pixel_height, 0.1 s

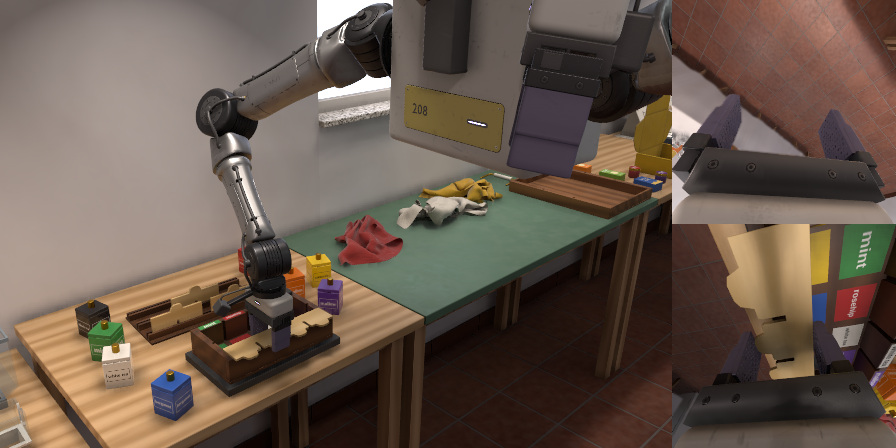R -137 697 1124, -2 100 2, -66 -3 75, 63. L 141 116 435, -17 98 -9, 26 13 96, 94. Camera 785, 0 37 93, 100 0 0

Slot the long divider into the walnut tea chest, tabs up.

R269335088500500500511 L539143670500500500500
